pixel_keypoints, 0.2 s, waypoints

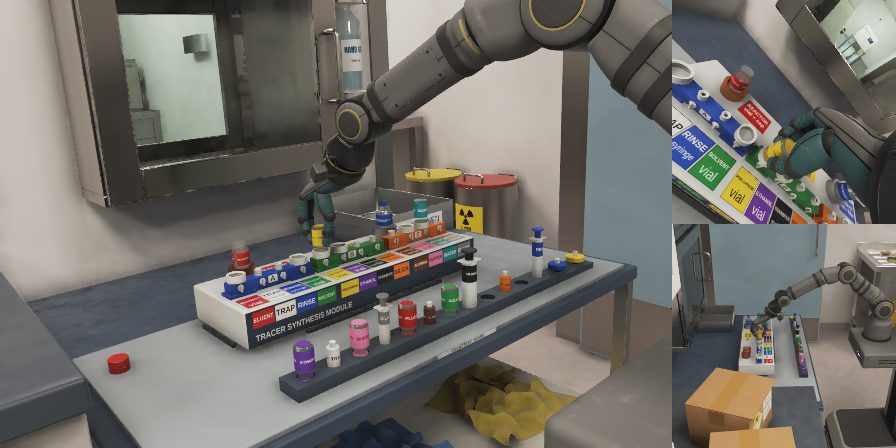R -26 22 923, 6 96 26, -62 -17 77, 16, tips 12 24 104, 20 52 105, 5 53 104. Base. Camera 1145, -7 -97 -25

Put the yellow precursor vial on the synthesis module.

R477404501491520497475514502t500496501i500503500m500504500 B500501500
